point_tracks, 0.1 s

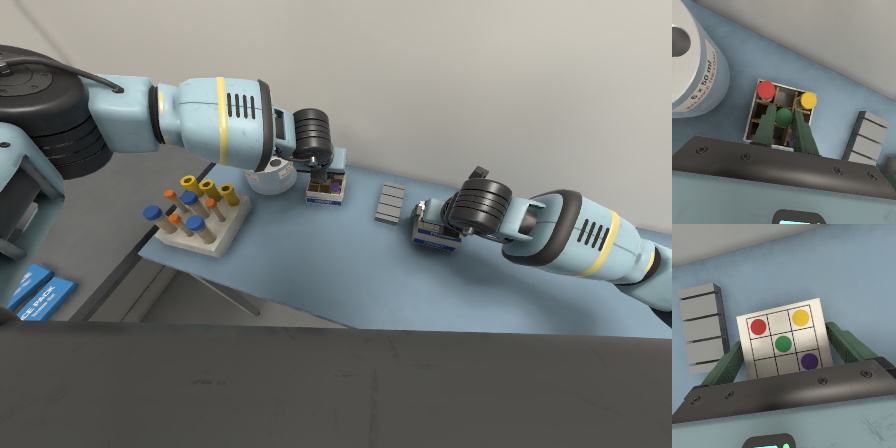R 255 -8 558, 14 9 99, 96 23 -16, 110. L -27 -133 593, 8 7 99, 99 9 -9, 23. Base. Head 1 57. Camera 495, 0 -55 -84
0: (456.0, 213.4, 0.440)
1: (410.7, 213.9, 0.569)
2: (464.6, 225.8, 0.548)
10: (317.8, 155.8, 0.474)
11: (332.9, 173.2, 0.591)
12: (316.9, 172.1, 0.595)
base: (0.000, 0.000, 0.000)
head: (0.026, 0.991)

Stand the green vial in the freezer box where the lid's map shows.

0: (455.3, 214.3, 0.442)
1: (410.5, 214.5, 0.571)
2: (464.1, 226.4, 0.550)
10: (318.2, 159.5, 0.482)
11: (332.4, 175.8, 0.599)
12: (317.6, 174.8, 0.603)
